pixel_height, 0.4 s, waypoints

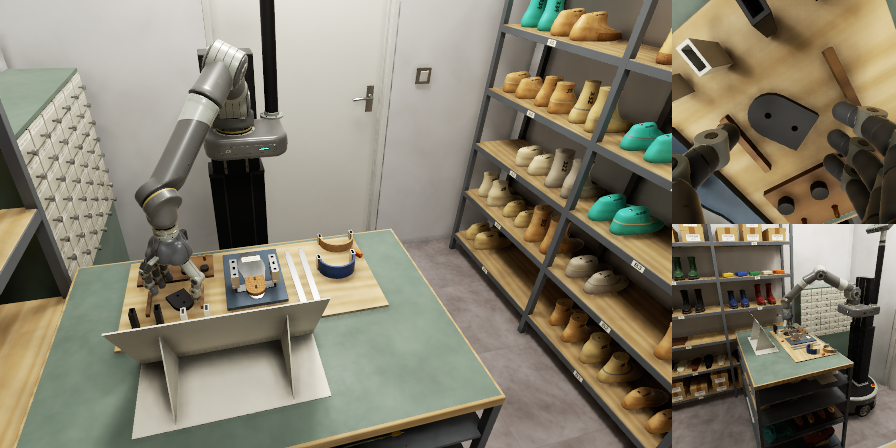R -401 797 881, 0 100 0, -94 0 35, 88, tips 0 -57 176, 30 55 178, 0 55 178, -30 55 178. Base. Camera 858, 2 55 84, 100 -4 0

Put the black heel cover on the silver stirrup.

R178289052500548500501t500499500i500501500m500501500r500501500 B500500500
